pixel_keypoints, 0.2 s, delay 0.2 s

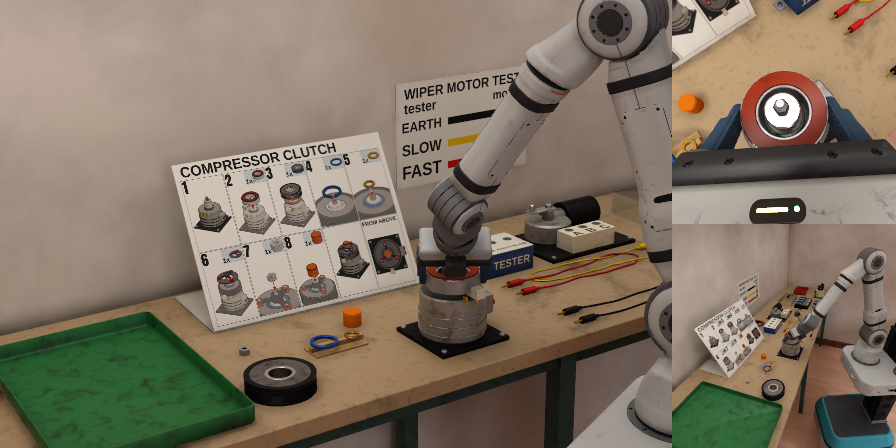R 193 85 1841, 6 51 86, 100 -1 -6, 88. Base. Camera 781, -3 -95 -32

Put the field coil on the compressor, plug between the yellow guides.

R617528501585583501645581501 B500500500
